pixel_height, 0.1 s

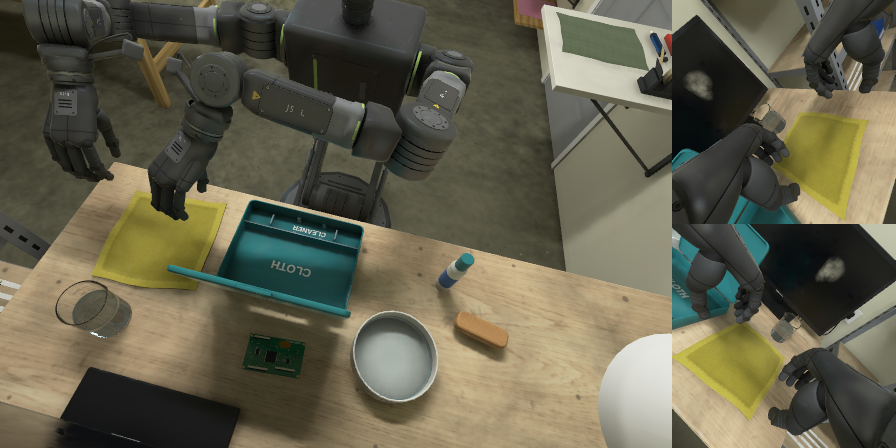R -375 512 408, 0 100 -3, 0 -3 -100, 39, tips 15 20 125, 21 74 126, 4 74 125, -12 75 122, -27 77 109. L -224 514 346, -2 100 -3, 69 4 72, 39, tips 15 -20 125, 21 -74 126, 4 -74 125, -12 -75 122, -27 -77 109. Base. Camera 636, 7 86 50, 100 -8 0

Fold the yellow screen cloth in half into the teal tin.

R108161124500500500501t500500500i500500500m500500500r500500500l500500500 L186194122500500500501t500500500i500500500m500500500r500500500l500500500 B498451560
